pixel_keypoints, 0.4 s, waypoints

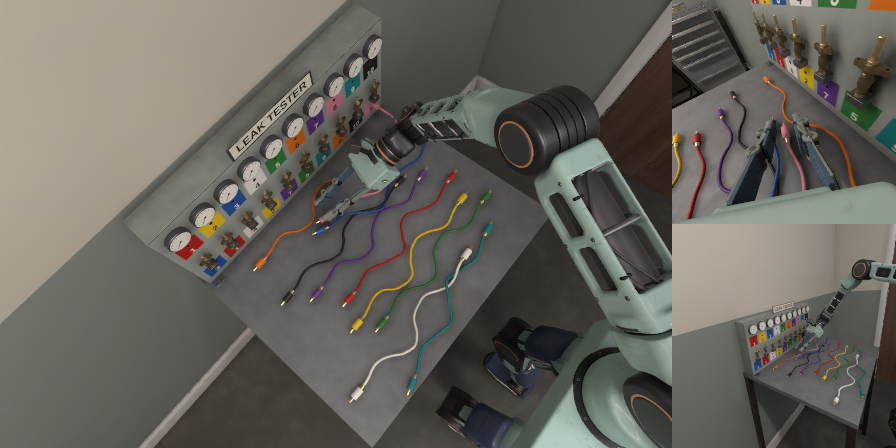R -20 -41 973, -67 59 45, -46 -81 37, 29. Base. Camera 938, -10 -36 -93

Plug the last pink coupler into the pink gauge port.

R523430527494491524484467523 B500500500
